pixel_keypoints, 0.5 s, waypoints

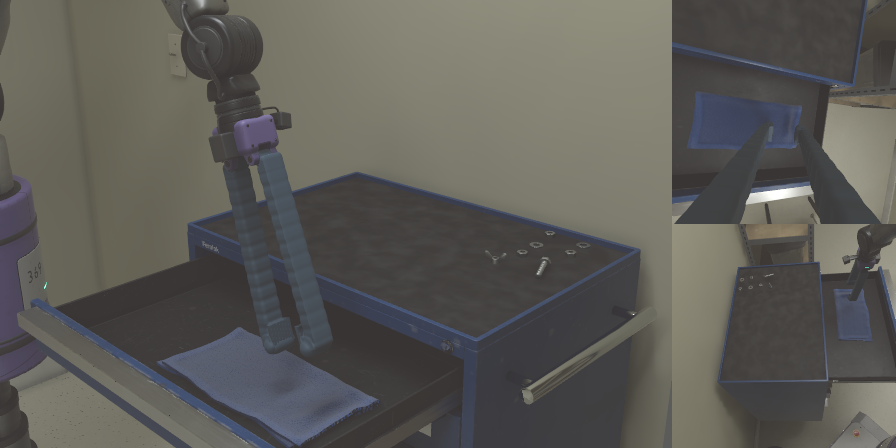R -57 157 1219, 23 97 12, 66 -7 -75, 55. Camera 1530, -2 -94 -35

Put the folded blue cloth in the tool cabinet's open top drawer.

R430430508421543523457558525
